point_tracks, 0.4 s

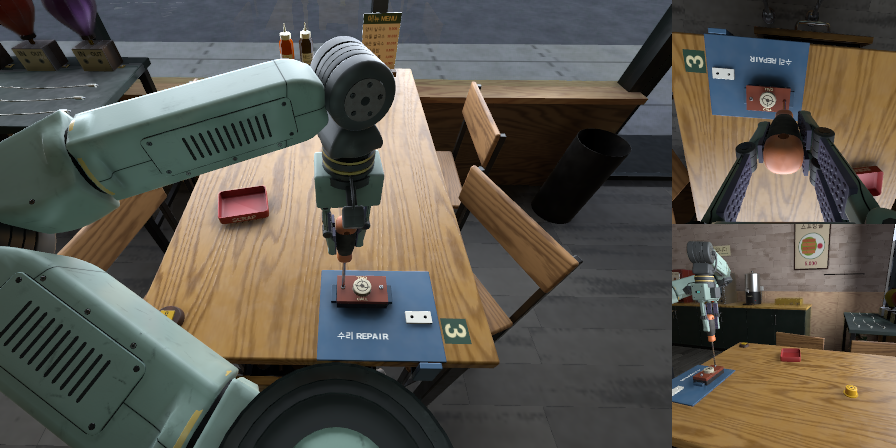R 15 20 499, 0 64 76, -100 4 -4, 30. Base. Head 0 50. Camera 598, 0 -64 -77
0: (346.6, 178.5, 0.407)
1: (360.4, 234.7, 0.500)
2: (328.6, 236.1, 0.498)
base: (0.000, 0.000, 0.000)
head: (0.001, 0.872)

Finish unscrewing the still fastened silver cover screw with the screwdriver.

0: (346.5, 179.0, 0.410)
1: (352.1, 227.5, 0.512)
2: (336.7, 243.9, 0.491)
